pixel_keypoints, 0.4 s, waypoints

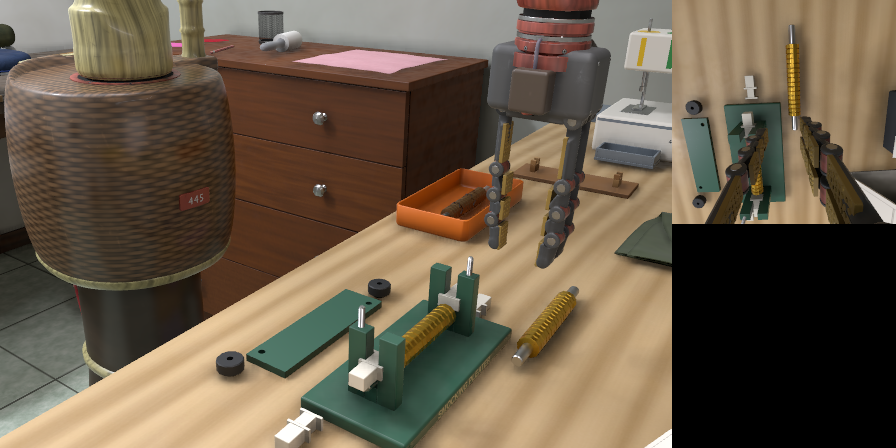R 185 10 639, -2 92 38, 81 24 -54, 40. Camera 383, 1 -93 -38

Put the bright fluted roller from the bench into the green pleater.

R733413593689562585745585589
